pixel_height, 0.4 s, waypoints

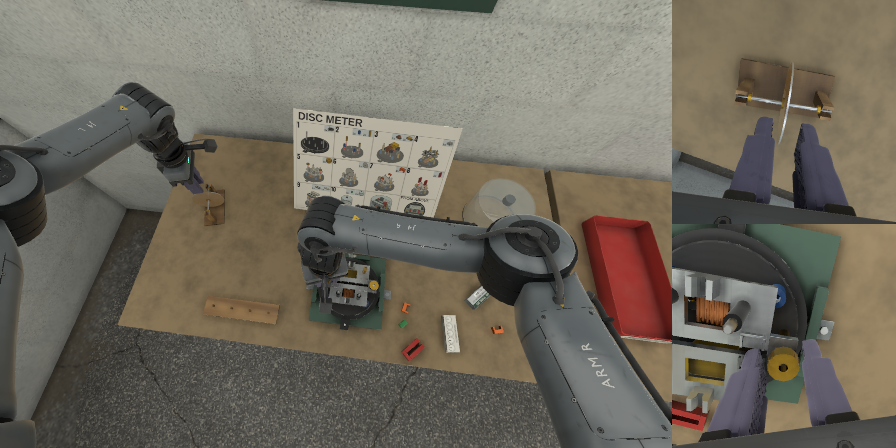R -25 739 180, 0 100 0, -97 0 -23, 30. L -379 702 428, 0 100 0, 14 0 -99, 20. Base. Head 7 66. Camera 836, 0 91 41, 100 0 0

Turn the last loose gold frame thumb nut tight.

R325278097500392500500 L202192091
